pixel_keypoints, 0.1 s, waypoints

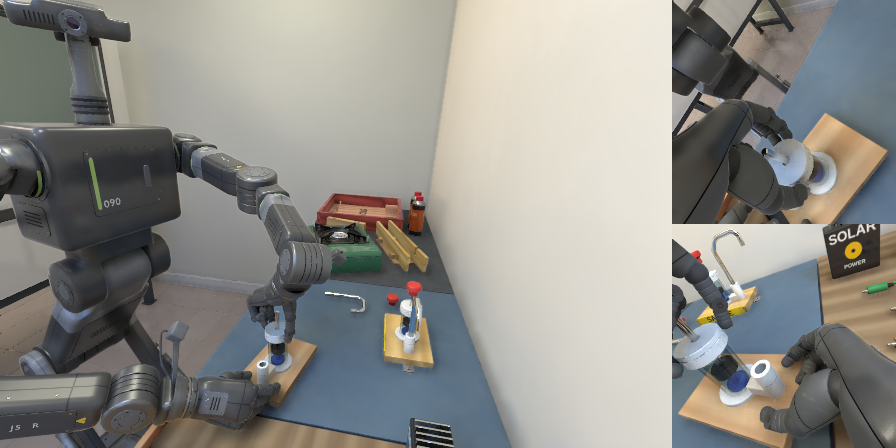R -149 313 610, 29 26 92, 93 14 -33, 34, tips 16 13 124, 15 80 125, 6 44 74, -10 40 66, -22 40 60. L -123 220 646, -4 95 32, 72 25 -65, 52, tips 15 -12 124, 24 -78 125, 7 -79 125, -10 -43 56, -22 -41 51. Base. Camera 1327, 4 -95 -32

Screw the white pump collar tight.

R386761508410733507436747505t489498499i498501500m500499500r499500500l500500500 L439578500458656532423651468t500501500i499496500m500498500r500502506l501502506 B500500500
